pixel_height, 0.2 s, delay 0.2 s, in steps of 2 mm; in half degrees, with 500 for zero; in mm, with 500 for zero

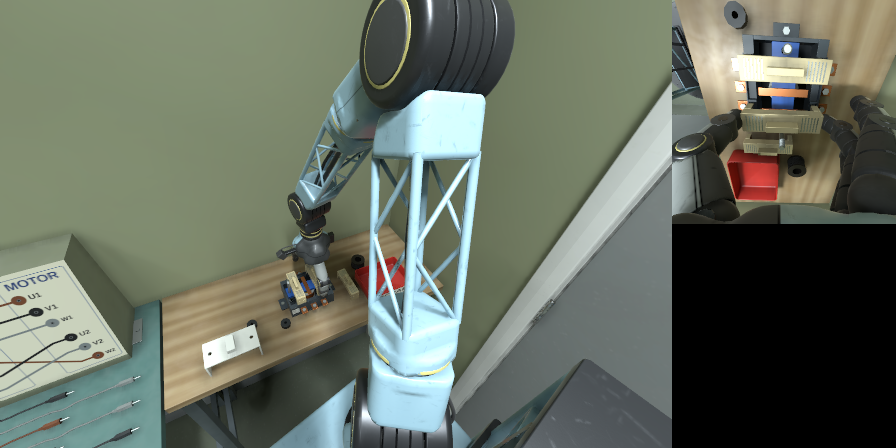R -66 708 568, 0 100 1, -42 -1 91, 98, tips 0 -64 176, 30 95 176, 0 57 178, -30 95 176. Camera 1648, 0 66 75, 100 0 0

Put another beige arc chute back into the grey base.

R314275466500500500485t500546493i500501500m500434478r500500500
